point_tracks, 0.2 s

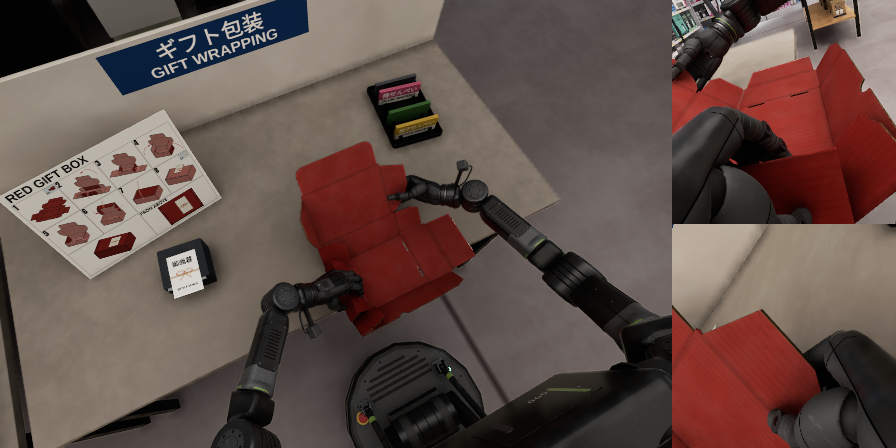R 152 -79 1054, -93 35 -11, -32 -61 73, 0, tips 15 42 123, 21 56 124, 5 51 124, -12 49 120, -27 52 109. L 39 200 999, 42 45 79, -73 69 -1, 40, tips 16 -21 124, 21 -74 125, 4 -78 125, -12 -82 121, -26 -83 109. Base. Camera 1818, 1 -39 -92
0: (428.3, 180.0, 1.067)
1: (391.0, 196.8, 1.047)
2: (387.9, 192.8, 1.061)
3: (0.015, 0.042, 0.123)
4: (0.021, 0.056, 0.124)
5: (0.005, 0.051, 0.124)
6: (-0.012, 0.049, 0.120)
7: (-0.027, 0.052, 0.109)
10: (330.4, 283.8, 0.905)
11: (341.7, 306.6, 0.999)
12: (358.2, 290.9, 1.000)
13: (0.016, -0.021, 0.124)
14: (0.021, -0.074, 0.125)
15: (0.004, -0.078, 0.125)
16: (-0.012, -0.082, 0.121)
17: (-0.026, -0.083, 0.109)
base: (0.000, 0.000, 0.000)

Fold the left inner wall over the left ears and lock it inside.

0: (428.1, 180.3, 1.067)
1: (390.8, 197.1, 1.047)
2: (387.8, 193.1, 1.062)
3: (0.007, 0.064, 0.111)
4: (0.021, 0.048, 0.121)
5: (0.005, 0.036, 0.115)
6: (-0.012, 0.048, 0.120)
10: (330.5, 284.6, 0.903)
11: (342.0, 306.4, 0.999)
12: (358.1, 291.1, 0.998)
13: (0.016, -0.022, 0.124)
15: (0.004, -0.077, 0.125)
17: (-0.026, -0.082, 0.109)
